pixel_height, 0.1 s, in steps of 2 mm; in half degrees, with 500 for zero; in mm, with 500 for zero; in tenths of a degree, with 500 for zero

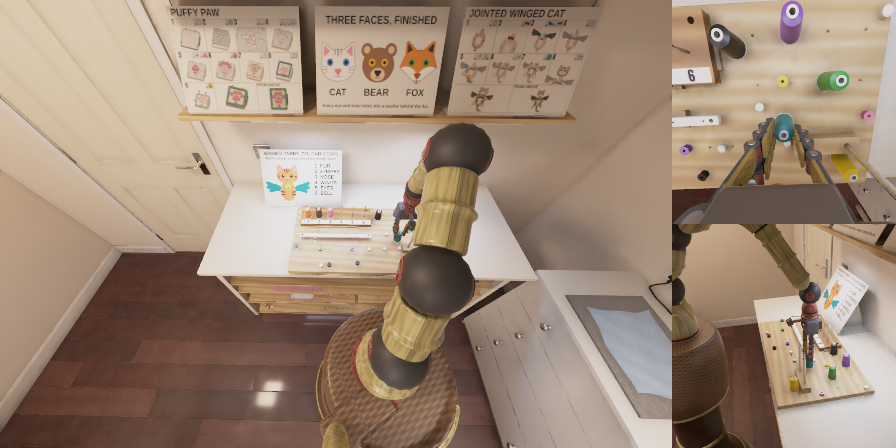R 295 848 597, 0 100 -1, 100 0 -2, 28. Base. Camera 1811, 0 80 61, 100 0 0

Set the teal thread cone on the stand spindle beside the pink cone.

R392225493500500500473 B500500500
